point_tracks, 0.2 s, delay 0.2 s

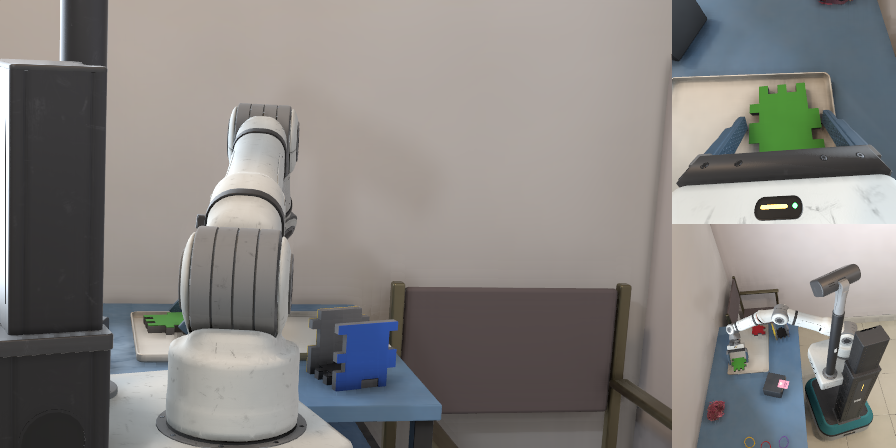R -262 158 1908, -68 73 -7, -28 -17 95, 106. Base. Camera 1278, 5 -99 -16
0: (229.4, 264.2, 1.916)
1: (186.9, 325.4, 1.848)
2: (175.9, 307.2, 1.968)
base: (0.000, 0.000, 0.000)

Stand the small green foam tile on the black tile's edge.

0: (229.9, 264.8, 1.917)
1: (186.9, 324.9, 1.853)
2: (176.3, 308.2, 1.963)
